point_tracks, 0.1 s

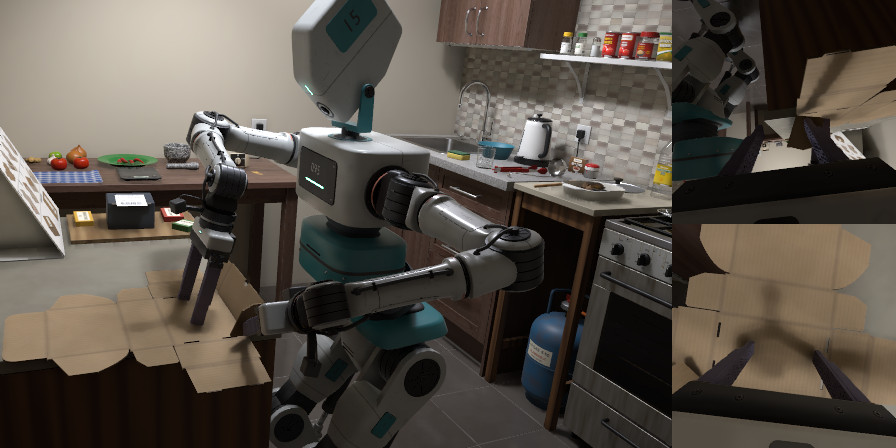R -286 161 1218, -31 94 16, -42 -29 86, 109. L -117 184 1112, -40 26 88, -90 4 -43, 75. Base. Camera 1385, 9 -96 -28
0: (206.9, 248.1, 1.199)
1: (197.7, 318.3, 1.163)
2: (183.2, 292.1, 1.273)
10: (292.9, 316.7, 1.007)
11: (244.7, 328.1, 1.091)
12: (294.4, 322.1, 1.132)
base: (0.000, 0.000, 0.000)

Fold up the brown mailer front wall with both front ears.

0: (206.0, 254.5, 1.203)
1: (197.4, 324.8, 1.167)
2: (183.0, 297.9, 1.278)
10: (278.4, 309.6, 1.030)
11: (233.4, 321.2, 1.116)
12: (280.5, 315.8, 1.155)
base: (0.000, 0.000, -0.001)
